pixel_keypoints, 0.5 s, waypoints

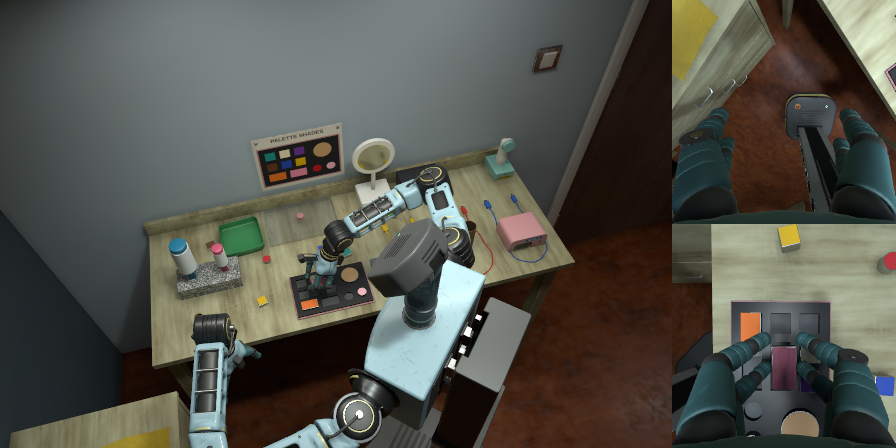R -65 178 1634, -33 66 67, -24 -75 62, 25, tips 19 -21 131, 19 20 131, -19 22 132, -19 -22 132. L -243 359 1263, 6 63 77, 52 -68 52, 112, tips 19 66 131, 19 -66 131, -19 -66 131, -19 66 131. Base. Camera 1440, -5 -63 -78

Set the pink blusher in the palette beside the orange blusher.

R500569487490614488487596488t500500499i500500500m500496499r500503500 L388688500 B500500500
